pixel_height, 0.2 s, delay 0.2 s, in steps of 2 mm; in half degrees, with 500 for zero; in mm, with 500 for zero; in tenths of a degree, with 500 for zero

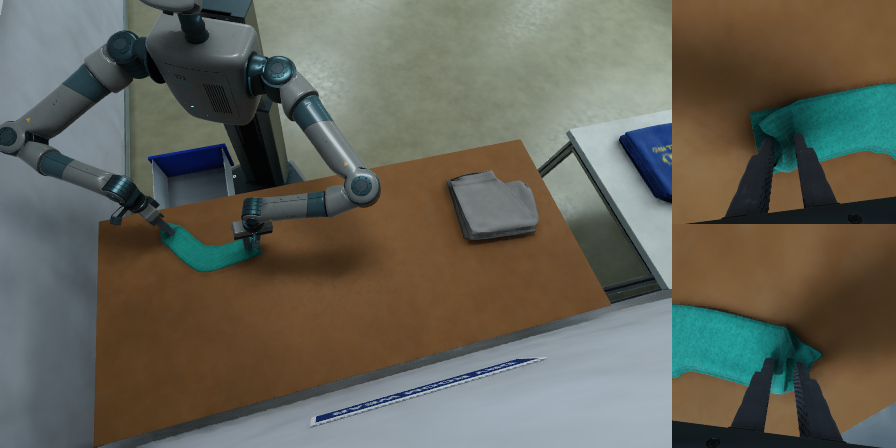R -588 1188 467, 18 97 -13, -79 23 58, 24. L -276 1188 413, -23 97 -8, -92 -24 -31, 24. Base. Camera 2034, 3 92 39, 100 -4 0

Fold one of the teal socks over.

R165227424505500506520 L257241424501500496504 B500500500
